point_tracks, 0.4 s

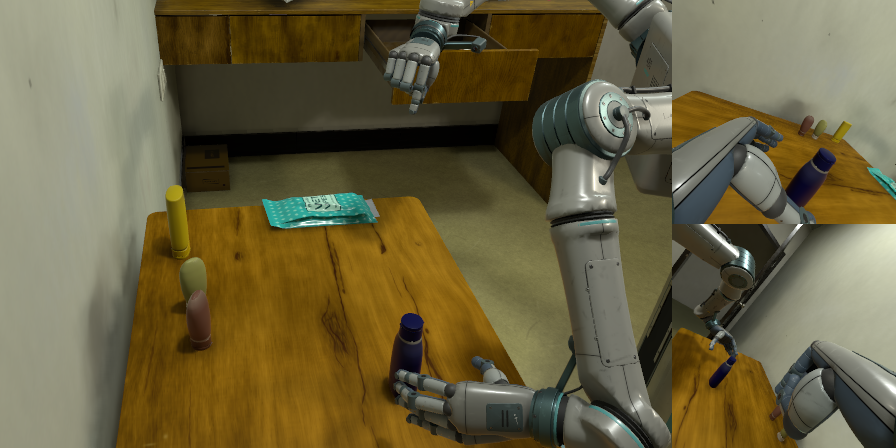R 128 -194 1001, -23 97 6, -29 -1 -96, 0, tips 22 45 80, 18 50 119, 6 36 86, -9 32 78, -20 32 71. L 137 193 775, -34 -13 93, 94 -11 32, 93, tips 15 10 122, 21 -103 119, 4 -105 123, -13 -105 120, -29 -101 98. Camera 701, 4 -83 -55
0: (428.3, 37.0, 0.994)
1: (411.9, 108.8, 1.011)
2: (409.9, 106.5, 0.992)
3: (0.022, 0.045, 0.080)
4: (0.018, 0.050, 0.119)
5: (0.006, 0.036, 0.086)
6: (-0.009, 0.032, 0.078)
7: (-0.020, 0.032, 0.071)
10: (494.0, 410.0, 0.663)
11: (477.6, 362.9, 0.793)
12: (400.8, 379.7, 0.757)
13: (0.015, 0.010, 0.122)
14: (0.021, -0.103, 0.119)
15: (0.004, -0.105, 0.123)
16: (-0.013, -0.105, 0.120)
17: (-0.029, -0.101, 0.098)

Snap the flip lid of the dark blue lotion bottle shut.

0: (428.2, 37.0, 0.994)
1: (411.8, 108.8, 1.011)
2: (409.7, 106.4, 0.992)
3: (0.021, 0.045, 0.080)
4: (0.018, 0.049, 0.119)
5: (0.007, 0.036, 0.086)
6: (-0.009, 0.032, 0.077)
7: (-0.019, 0.032, 0.071)
10: (507.7, 411.2, 0.635)
11: (488.4, 361.9, 0.765)
12: (409.2, 379.3, 0.729)
14: (0.021, -0.104, 0.119)
17: (-0.029, -0.102, 0.099)
